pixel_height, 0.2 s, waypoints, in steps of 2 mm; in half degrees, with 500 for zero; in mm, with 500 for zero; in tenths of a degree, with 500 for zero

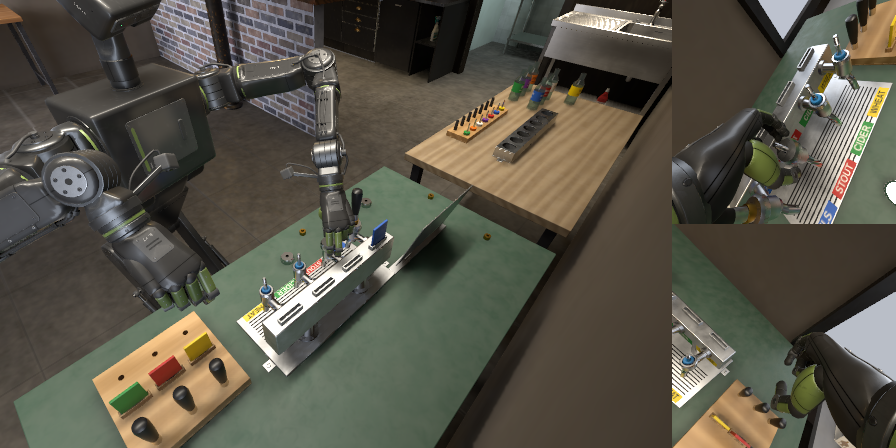R -211 453 310, 1 100 0, 86 -1 -51, 15, tips 17 26 106, 17 68 108, 6 43 74, -10 41 66, -22 39 59. L 5 626 592, 0 100 1, -24 -1 97, 51, tips 16 -13 125, 24 -80 125, 6 -80 125, -10 -40 62, -22 -40 56. Base. Camera 1590, 2 69 73, 100 -3 0

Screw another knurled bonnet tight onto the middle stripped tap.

R192294569500500500501t501500501i500500500m500500499r500500500l500500500 L329242482500500500499t500500500i500500500m501500500r500501503l501500502 B500500500
